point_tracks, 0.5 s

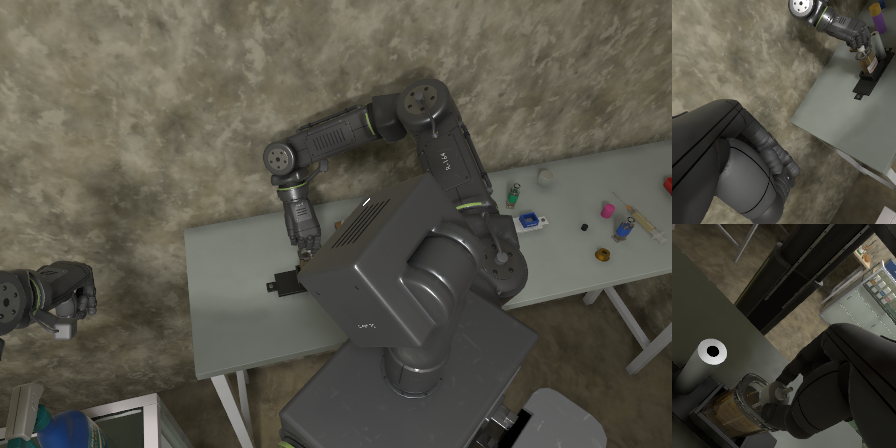R -53 45 1112, 0 63 77, 35 72 -59, 8, tips 13 24 104, 13 53 105, 6 38 53, -9 36 47, -18 35 43. L -343 119 737, 0 63 78, -15 77 -62, 0, tips 17 -37 67, 14 -40 105, 5 -37 63, -8 -34 56, -18 -33 50. Base. Camera 1902, 0 -63 -78
0: (307.3, 206.9, 1.019)
1: (307.6, 239.3, 1.120)
2: (312.0, 249.4, 1.104)
3: (0.013, 0.024, 0.104)
4: (0.013, 0.053, 0.105)
5: (0.006, 0.038, 0.053)
6: (-0.009, 0.036, 0.047)
7: (-0.018, 0.035, 0.043)
10: (52.8, 259.1, 0.643)
11: (85.4, 315.0, 0.730)
12: (91.6, 302.5, 0.743)
13: (0.017, -0.037, 0.067)
14: (0.014, -0.040, 0.105)
15: (0.005, -0.037, 0.063)
16: (-0.008, -0.034, 0.056)
17: (-0.018, -0.033, 0.050)
base: (0.000, 0.000, 0.000)

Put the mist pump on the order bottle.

0: (307.1, 207.2, 1.020)
1: (307.1, 238.7, 1.123)
2: (312.3, 250.6, 1.103)
3: (0.013, 0.021, 0.104)
4: (0.013, 0.056, 0.105)
7: (-0.018, 0.035, 0.042)
10: (52.9, 258.9, 0.644)
11: (85.3, 314.9, 0.731)
12: (91.6, 302.4, 0.743)
14: (0.014, -0.041, 0.106)
15: (0.005, -0.037, 0.064)
base: (0.000, 0.000, 0.001)
